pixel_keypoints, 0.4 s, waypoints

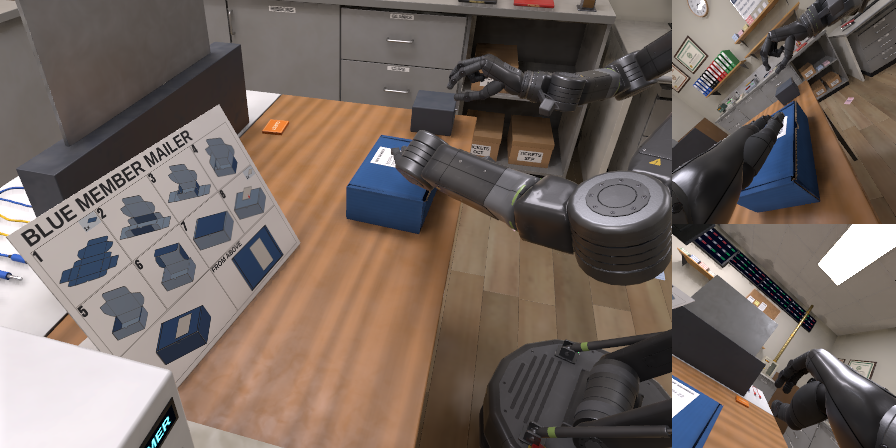R 267 -298 1152, -79 28 55, -51 -78 -35, 16, tips 15 31 124, 24 62 125, 7 62 125, -10 40 66, -21 40 59. L 164 -59 1006, 2 61 79, -8 79 -61, 29, tips 55 -104 74, 27 -143 97, 5 -153 102, -18 -145 98, -40 -122 85. Base. Camera 637, 0 -81 -59

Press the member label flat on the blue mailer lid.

R671263500621307499616290501t500500500i500499500m500500500r500500500l500500500 L579394402573481412573453411t500500500i500500500m500501501r500500499l500500500 B500500500
